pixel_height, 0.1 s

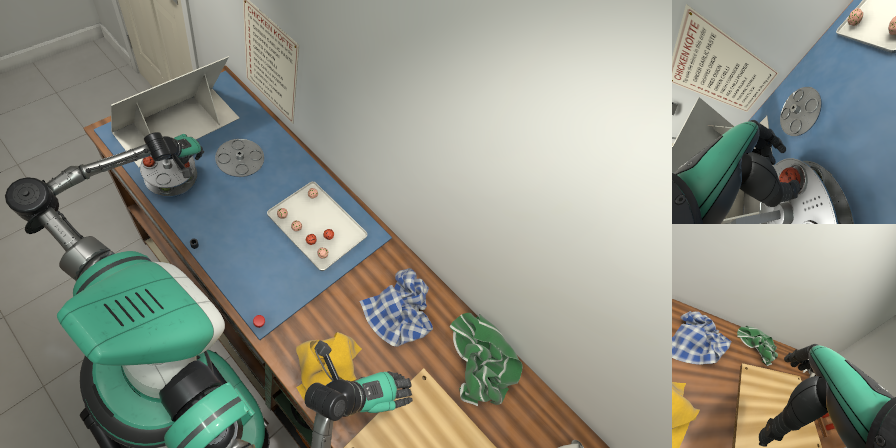R 237 1050 202, 23 97 6, 93 -24 28, 96, tips 15 -12 123, 21 106 124, 4 106 125, -13 107 122, -28 104 102. L -319 1219 929, -17 97 17, -66 1 -75, 29, tips 15 -17 124, 15 -77 126, 6 -43 74, -10 -40 66, -22 -39 59. Base. Camera 1354, 11 85 51, 99 -13 0

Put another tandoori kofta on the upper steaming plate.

R377388304t500500500 L205169124497510497502t500503500i500498500m500500500r500500500l500500500 B500500500
